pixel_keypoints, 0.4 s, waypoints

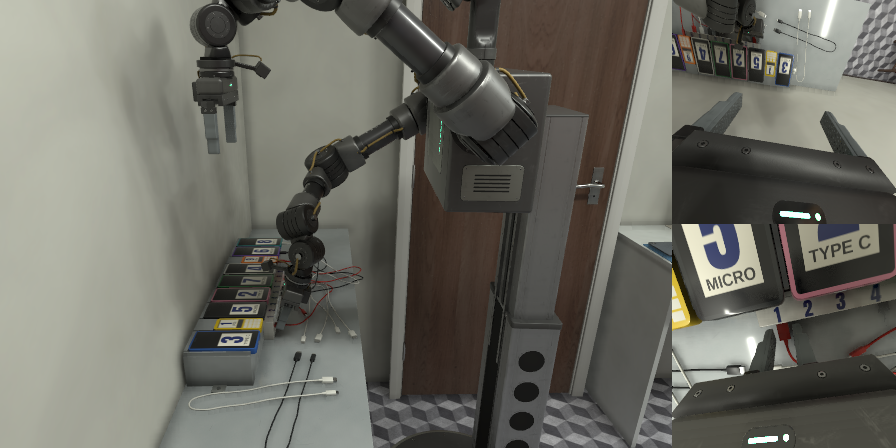R -143 255 1234, -34 89 32, -2 -34 94, 25. L -221 -161 919, 0 94 34, -6 34 -94, 110. Base. Camera 1502, 0 -94 -34

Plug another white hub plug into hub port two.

R473550499461620484455608480 L381280500 B500500500
